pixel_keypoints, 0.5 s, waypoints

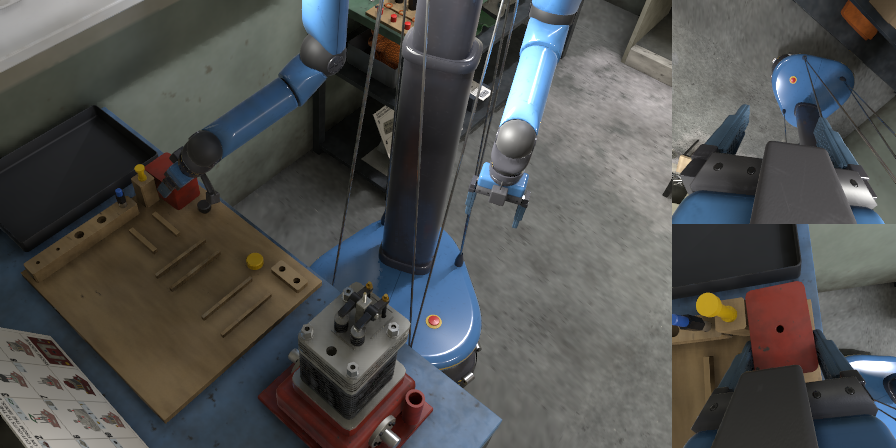R -371 -103 1621, -45 24 86, 64 -59 49, 80. L 342 -23 1502, -2 63 78, -93 -29 21, 94. Base. Camera 2040, 2 -63 -78

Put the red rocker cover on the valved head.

R355410499327450501356418498 L666427500629472500680494500
